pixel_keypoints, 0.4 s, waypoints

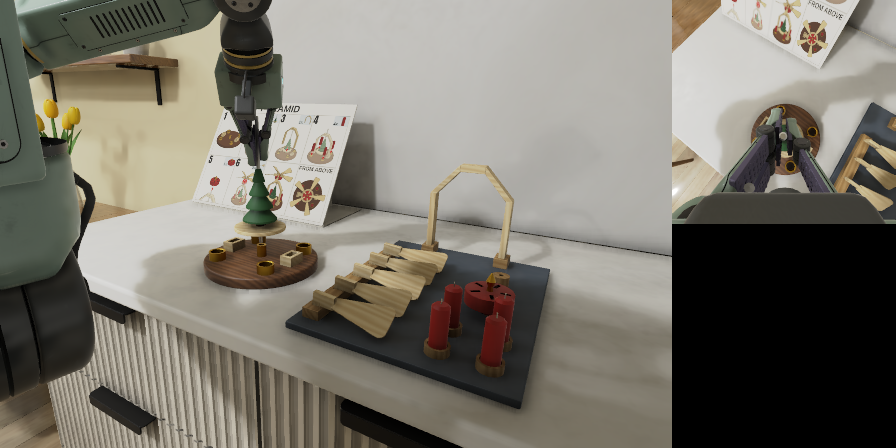R -123 -119 644, -7 63 77, 100 2 8, 4. Base. Camera 268, 2 -96 -28

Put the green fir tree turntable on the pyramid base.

R416313512416410511428409510 B500500500
